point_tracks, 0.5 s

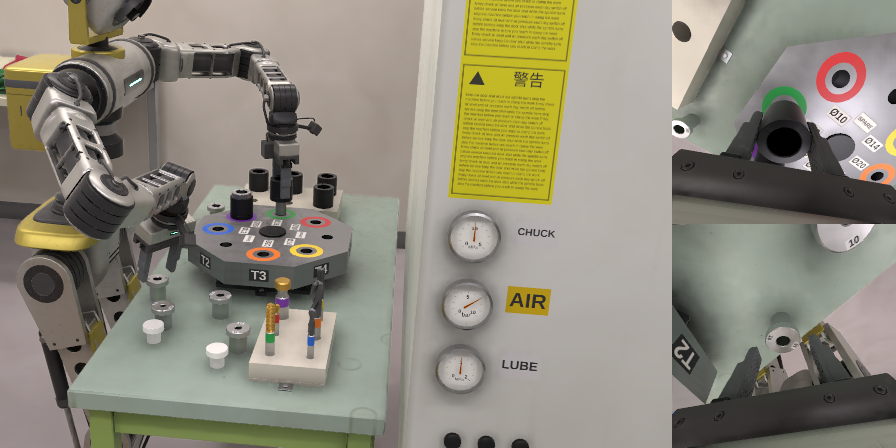R -353 91 1680, -27 81 52, -65 25 -72, 59. L -124 -79 1927, -4 93 36, 34 35 -87, 51. Base. Camera 767, 5 -93 -36
0: (166.4, 219.5, 1.617)
1: (171.9, 263.2, 1.708)
2: (139.9, 274.7, 1.651)
10: (281.3, 136.6, 1.884)
11: (284.8, 193.0, 1.896)
12: (275.8, 183.1, 1.958)
base: (0.000, 0.000, 0.000)

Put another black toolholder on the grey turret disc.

0: (166.2, 226.2, 1.622)
1: (164.0, 272.3, 1.699)
2: (148.2, 278.1, 1.670)
10: (280.6, 154.3, 1.898)
11: (283.5, 209.3, 1.914)
12: (275.9, 200.5, 1.967)
